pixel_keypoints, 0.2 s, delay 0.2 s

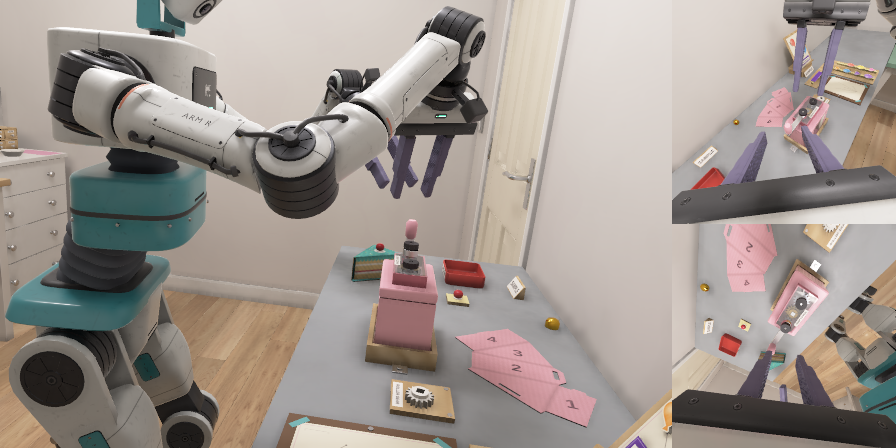R 127 -60 831, -12 74 67, -97 5 -24, 44. L 117 -85 957, 38 83 -42, -81 8 -58, 64. Base. Camera 396, 8 -97 -24

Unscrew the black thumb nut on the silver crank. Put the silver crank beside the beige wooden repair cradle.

R593354546596458509560454516 L534363500543433500575432500 B500500500
